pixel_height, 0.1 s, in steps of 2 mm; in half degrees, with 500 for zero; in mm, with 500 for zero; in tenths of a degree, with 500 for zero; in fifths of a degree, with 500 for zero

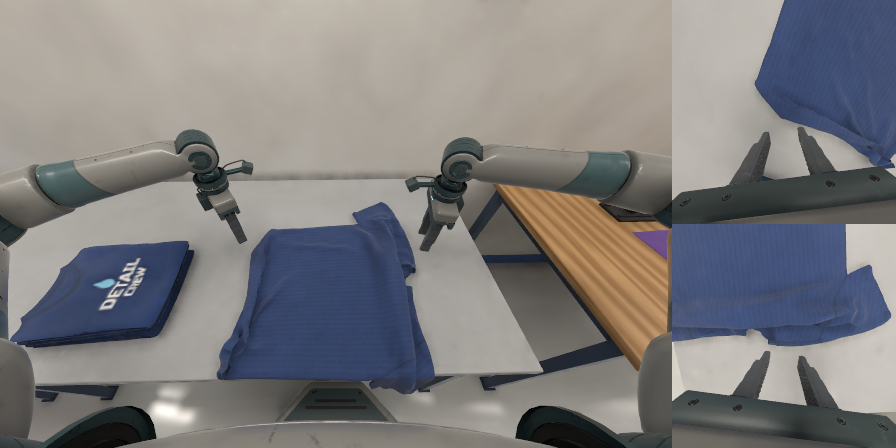R 255 511 399, 0 100 0, 18 0 98, 50. L -287 504 419, 0 100 0, 59 0 -81, 50. Base. Head 0 48. Camera 1434, 0 75 67, 100 0 0

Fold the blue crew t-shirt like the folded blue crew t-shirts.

R419236455500491500500 L240234458500524500500 E500499
